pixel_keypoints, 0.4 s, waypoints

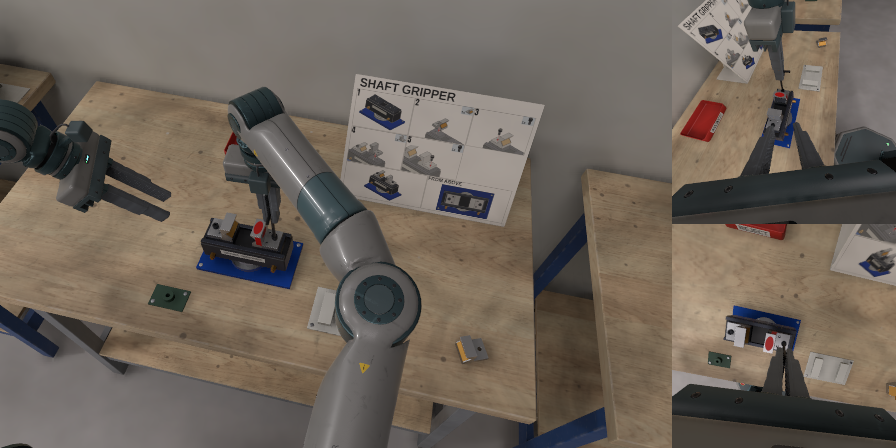R -127 -18 908, -3 56 83, 99 14 -6, 5. L -319 -36 843, 60 37 71, 14 82 -55, 35. Base. Camera 941, 3 -56 -83

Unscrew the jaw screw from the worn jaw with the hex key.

R428423494430484491439480498 L263426500 B500500500
